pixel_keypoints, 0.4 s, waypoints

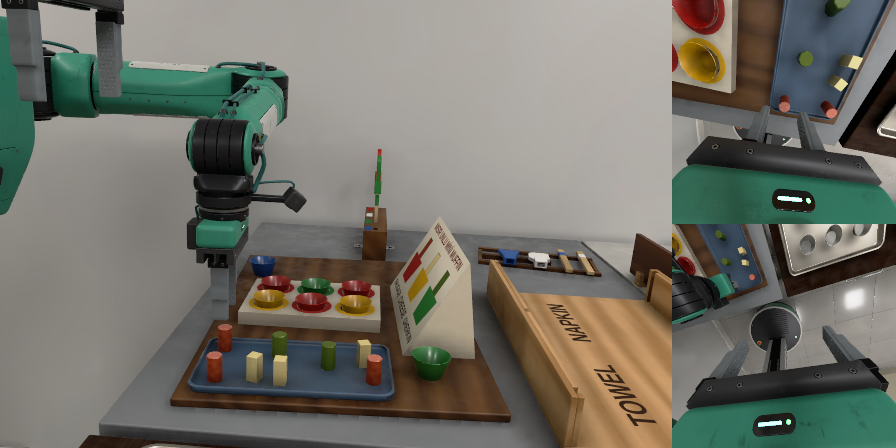R -247 -131 549, -4 97 25, -18 24 -95, 110. L -149 106 776, -4 97 25, -1 25 -97, 42. Base. Camera 386, 4 -97 -25

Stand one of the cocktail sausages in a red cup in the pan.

R232114502278292501195295501 L388489502385630505393606497 B500500500
